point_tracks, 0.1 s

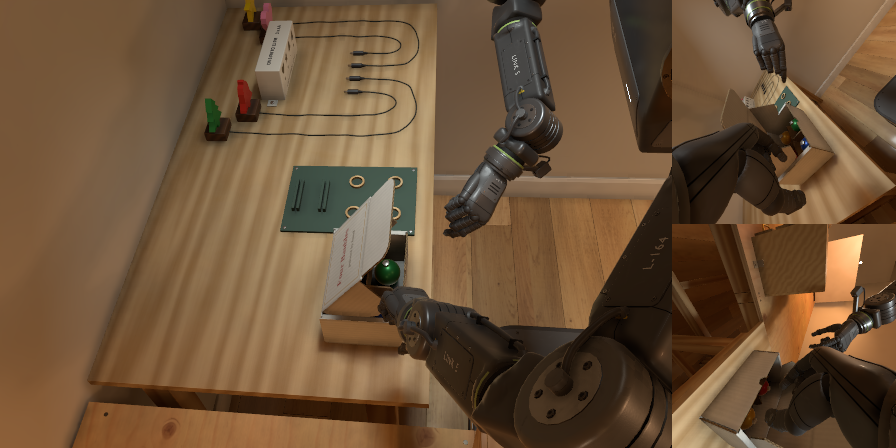R 191 -4 1035, -59 37 72, -22 78 -59, 16, tips 13 19 104, 13 60 105, 5 36 63, -9 33 55, -18 32 50. L 96 156 900, -22 61 76, -1 78 -62, 25, tips 13 -13 105, 12 -65 106, 5 -36 62, -8 -34 56, -18 -33 51. Base. Camera 983, -10 -62 -78
0: (506.5, 191.3, 0.949)
1: (451.0, 212.5, 1.045)
2: (448.5, 229.4, 1.024)
3: (0.013, 0.019, 0.104)
4: (0.013, 0.060, 0.105)
5: (0.005, 0.036, 0.063)
6: (-0.009, 0.033, 0.055)
7: (-0.018, 0.032, 0.050)
10: (428.6, 287.0, 0.809)
11: (402.0, 344.9, 0.886)
12: (400.2, 317.2, 0.914)
13: (0.013, -0.013, 0.105)
14: (0.012, -0.065, 0.106)
15: (0.005, -0.036, 0.062)
16: (-0.008, -0.034, 0.056)
17: (-0.018, -0.033, 0.051)
base: (0.000, 0.000, 0.000)

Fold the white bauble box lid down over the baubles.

0: (513.3, 205.9, 0.921)
1: (458.9, 220.7, 1.024)
2: (454.4, 238.5, 1.006)
3: (0.013, 0.020, 0.104)
6: (-0.009, 0.034, 0.054)
7: (-0.018, 0.032, 0.049)
10: (395.8, 282.0, 0.806)
11: (381.0, 347.9, 0.875)
12: (378.2, 321.4, 0.907)
14: (0.012, -0.065, 0.105)
15: (0.006, -0.036, 0.062)
16: (-0.009, -0.034, 0.056)
